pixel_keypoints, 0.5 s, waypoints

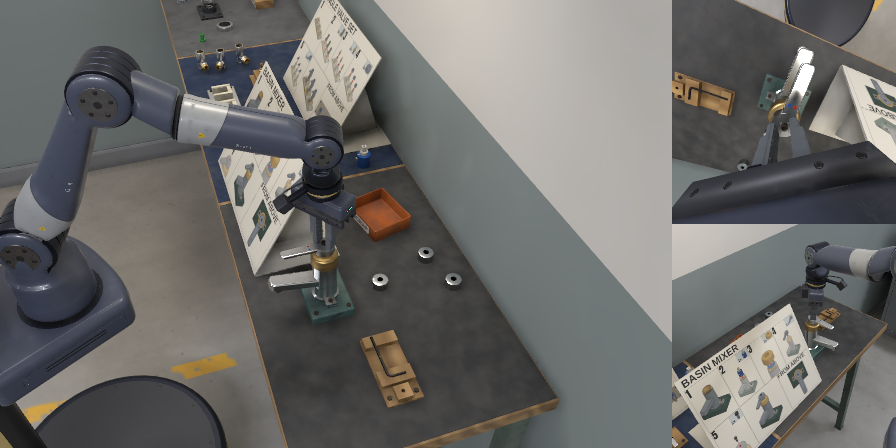R -22 29 1152, 1 72 70, -82 -39 41, 19. Base. Camera 1870, -1 -72 -69

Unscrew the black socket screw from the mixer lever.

R485449500486532495489510505
